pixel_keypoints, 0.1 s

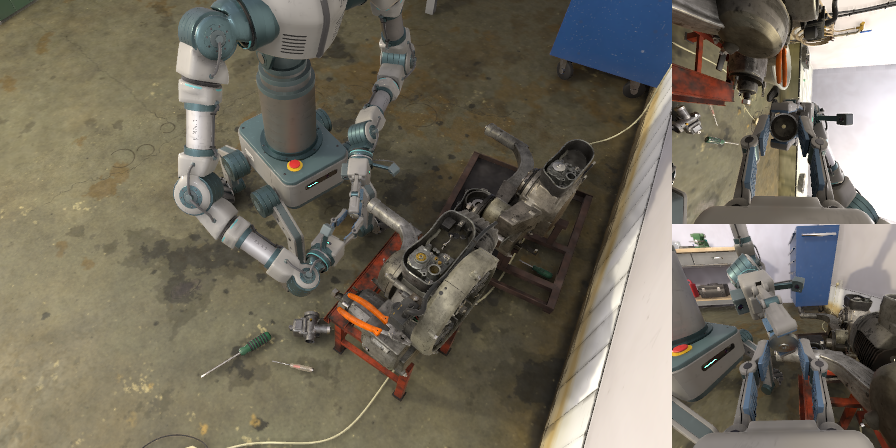R 38 -11 1345, 53 -67 52, 85 43 -31, 36. L 51 -35 1349, -11 95 -28, -19 -30 -94, 35. Base. Camera 1575, 0 -58 -81

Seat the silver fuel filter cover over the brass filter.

R489540500506486499521498501 L523415500517474503520483497 B500500500
